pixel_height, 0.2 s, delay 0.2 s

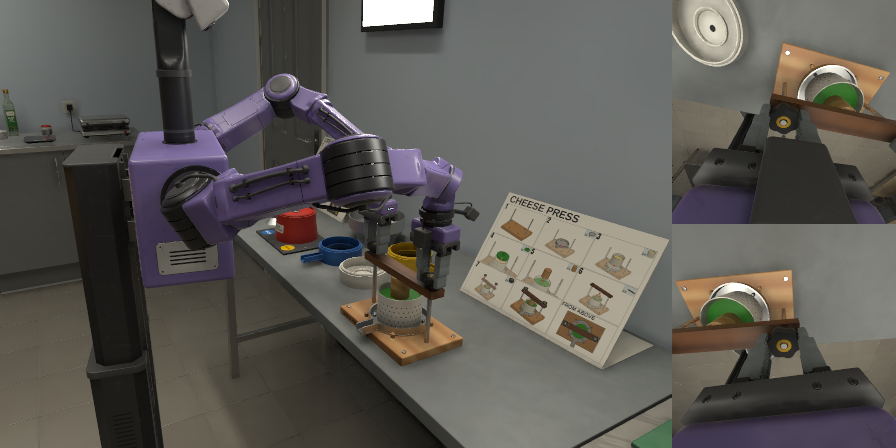R 205 444 959, 0 100 0, 57 0 -82, 39. L 103 444 1142, -1 100 0, 53 1 -85, 39. Base. Camera 620, 0 32 95, 100 -1 0

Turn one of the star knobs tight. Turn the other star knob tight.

R431277176500621499490 L375245176499622500461 B500500500
